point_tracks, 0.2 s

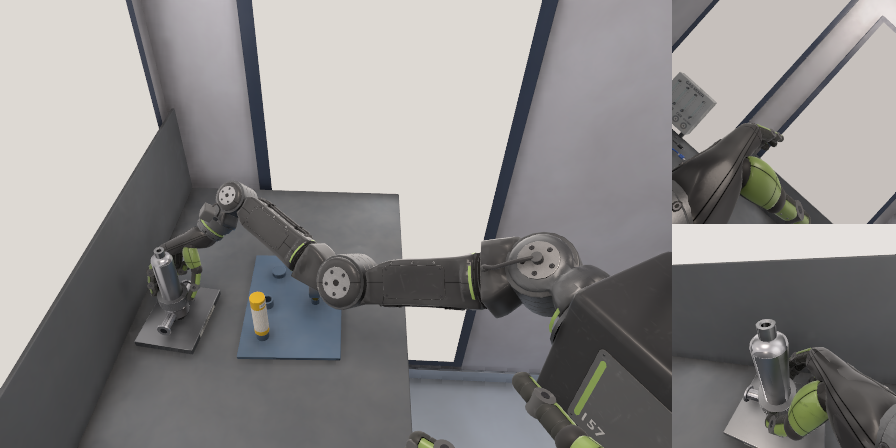R -322 134 1032, -11 99 5, -98 -12 13, 56, tips 15 11 124, 24 82 125, 6 83 125, -10 41 65, -21 39 58. L 102 138 371, -59 -51 63, 79 -20 58, 96, tips 15 12 123, 21 -106 124, 4 -106 125, -13 -107 122, -28 -104 102. Base. Camera 851, 0 -76 -65
0: (178.9, 230.6, 1.026)
1: (191.2, 293.1, 1.027)
2: (154.8, 287.9, 1.036)
3: (0.015, 0.011, 0.124)
4: (0.024, 0.082, 0.125)
5: (0.006, 0.083, 0.125)
6: (-0.010, 0.041, 0.065)
7: (-0.021, 0.039, 0.058)
10: (638.6, 572.9, 0.295)
11: (525.0, 385.7, 0.405)
12: (421.7, 453.1, 0.337)
13: (0.015, 0.012, 0.123)
14: (0.021, -0.106, 0.124)
15: (0.004, -0.106, 0.125)
16: (-0.013, -0.107, 0.122)
17: (-0.028, -0.104, 0.102)
base: (0.000, 0.000, 0.000)

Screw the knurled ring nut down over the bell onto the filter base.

0: (180.2, 231.1, 1.026)
1: (189.5, 293.7, 1.026)
2: (156.6, 288.1, 1.037)
3: (0.016, 0.011, 0.124)
4: (0.024, 0.077, 0.125)
5: (0.006, 0.078, 0.125)
6: (-0.010, 0.041, 0.066)
7: (-0.021, 0.039, 0.060)
10: (638.6, 573.0, 0.296)
11: (525.0, 385.8, 0.405)
12: (421.8, 453.0, 0.337)
